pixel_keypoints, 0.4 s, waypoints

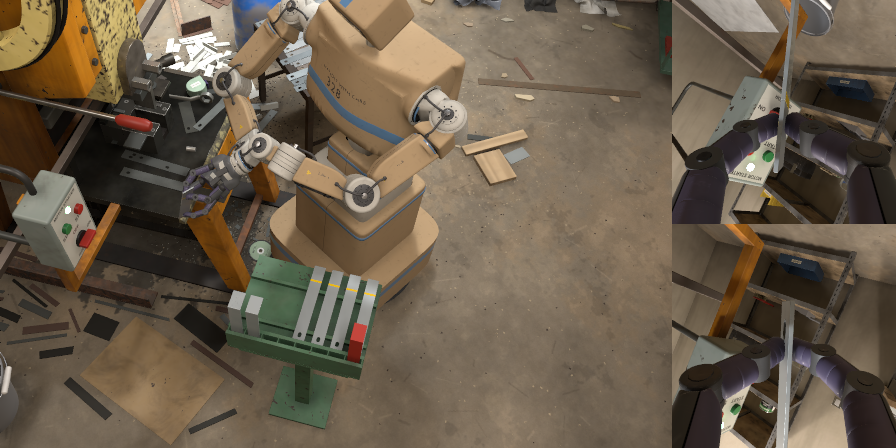R -421 -36 1889, -73 68 -9, 68 73 -2, 0, tips 0 -5 144, 0 7 146. L -376 -79 1729, -86 45 25, 47 88 2, 0, tips 0 7 145, 0 -7 146. Base. Camera 1655, 5 -56 -83

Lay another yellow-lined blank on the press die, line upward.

R381437505347475505351483505t500525484i500462472 L398416498365463499356433500t500527500i500475500
